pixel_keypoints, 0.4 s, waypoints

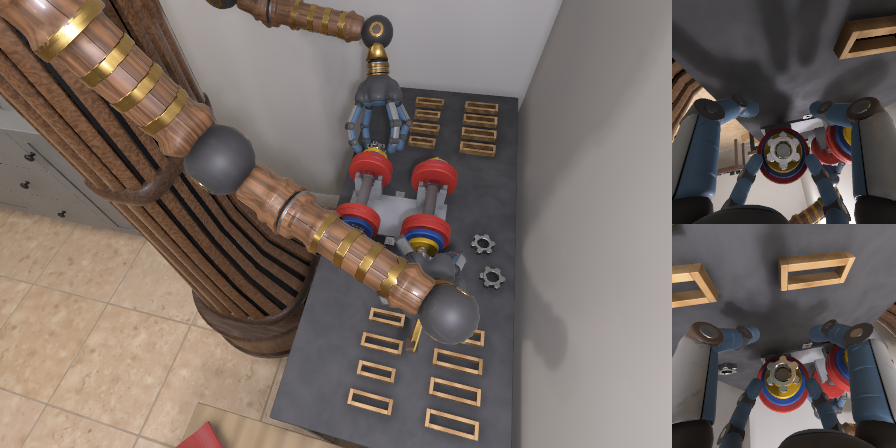R 175 105 806, 6 -7 100, -48 -87 -3, 102, tips 0 -60 179, 60 0 179, 0 62 179, -63 0 179. L 119 -213 1022, 5 97 23, 93 -13 36, 105, tips 0 62 179, 61 0 179, 0 -62 179, -62 0 179. Base. Camera 1621, -9 -54 -84

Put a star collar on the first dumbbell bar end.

R590591501594610501565533500t500498500i501500500m500500500r500499500 L541313500563380501521384499t500500500i500500500m500500500r500500500 B500500500
